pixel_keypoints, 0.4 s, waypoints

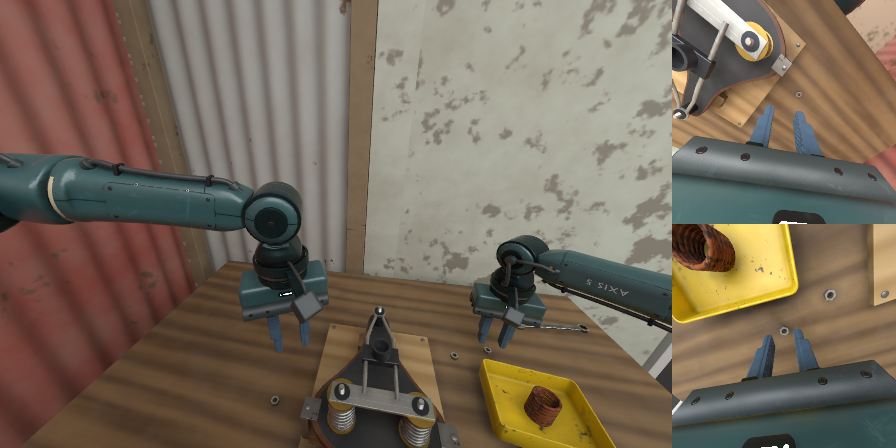R 336 246 501, 1 92 40, -95 -12 30, 28. L -68 176 359, 1 91 41, -96 12 -24, 28. Base. Camera 468, 0 -92 -40

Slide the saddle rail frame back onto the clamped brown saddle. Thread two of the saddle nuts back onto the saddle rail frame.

R670602500 L427668646422755610448728644 B500500500
